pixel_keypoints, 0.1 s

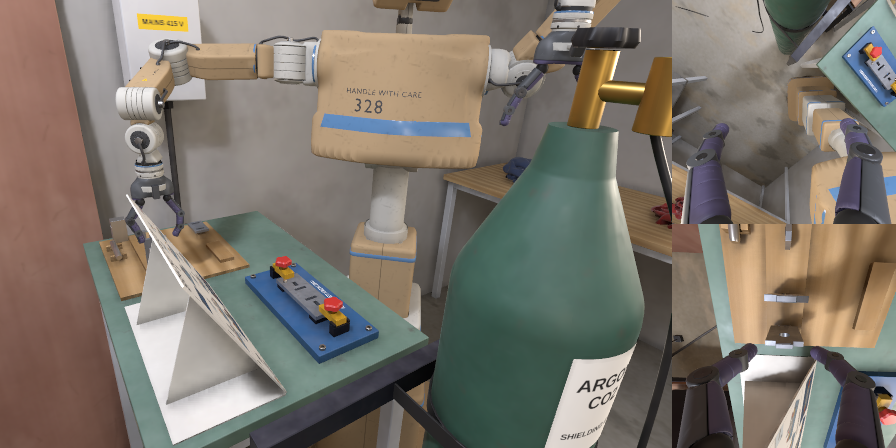R -430 25 1010, -4 92 39, 82 -19 54, 62, tips 0 -40 146, 0 39 147. L 386 -187 756, -4 92 39, -98 -11 15, 126, tips 0 75 146, 0 -74 147. Base. Camera 560, 4 -92 -39

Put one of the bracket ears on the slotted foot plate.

R317444501304521499342509503t500499500i500500500 L726239500668341500752349500 B500500500
